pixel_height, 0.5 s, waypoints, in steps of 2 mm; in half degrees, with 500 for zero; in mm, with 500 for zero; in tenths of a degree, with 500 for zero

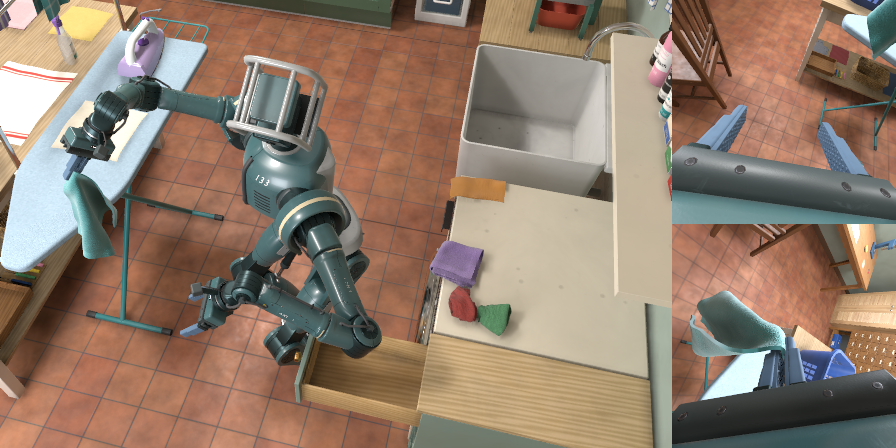R -643 1198 1083, -59 72 -37, -60 -70 -40, 4. L -349 1409 815, -74 67 5, 7 0 100, 90. Base. Camera 2458, 0 79 61, 100 0 0

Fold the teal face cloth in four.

R069174630500500500503 L190314524 B500500641
